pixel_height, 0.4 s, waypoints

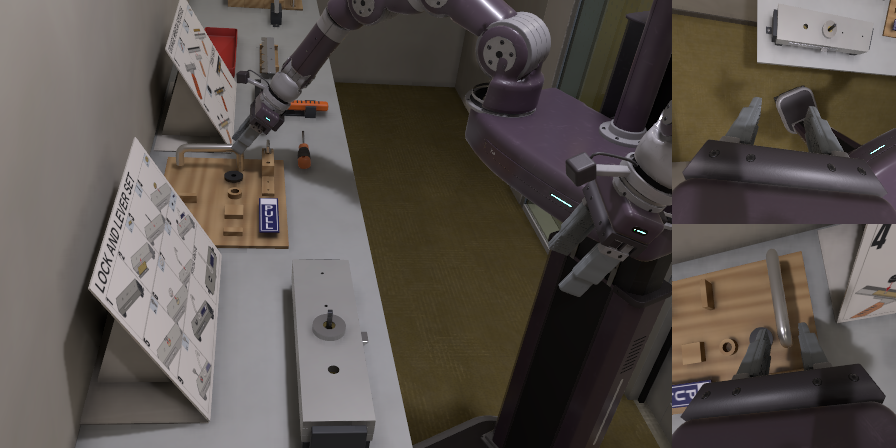R -159 796 1485, -58 82 -5, -8 0 100, 40. L 324 498 685, -33 93 13, 3 -13 99, 60. Base. Camera 879, 5 56 83, 100 -8 0

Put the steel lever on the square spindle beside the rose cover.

R234151056500500501500 L568263380
